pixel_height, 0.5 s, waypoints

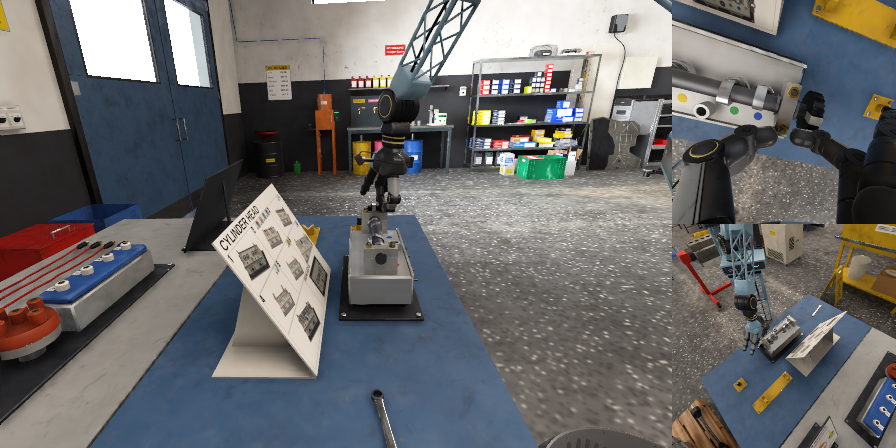R 128 290 954, -11 99 5, -18 -7 98, 14, tips 0 -20 158, 30 122 160, 0 17 160, -30 122 159. Base. Camera 465, -1 33 94, 100 3 0

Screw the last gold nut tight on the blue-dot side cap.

R382207176514377494500t500500500i500503497m500500500r500503497 B500500500
